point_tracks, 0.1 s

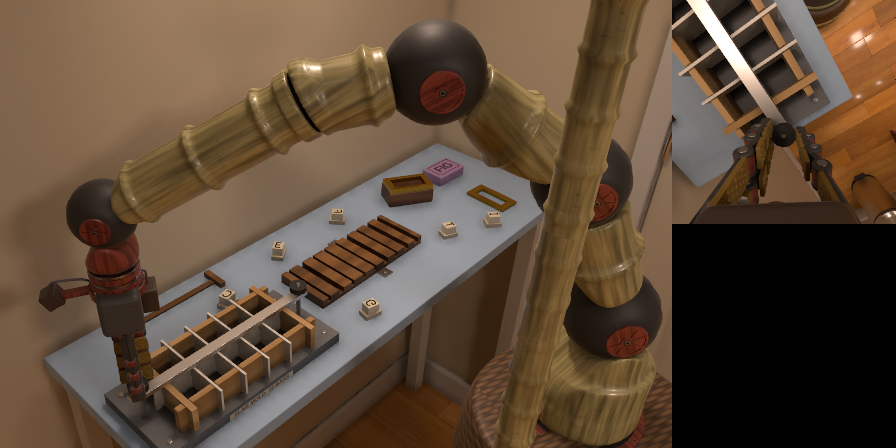R -280 217 976, -2 83 56, 29 54 -79, 28. Camera 834, 2 -83 -56
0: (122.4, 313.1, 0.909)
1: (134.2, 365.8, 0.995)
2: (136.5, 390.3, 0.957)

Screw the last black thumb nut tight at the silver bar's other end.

0: (121.9, 311.9, 0.908)
1: (134.5, 371.6, 0.983)
2: (135.5, 382.0, 0.967)
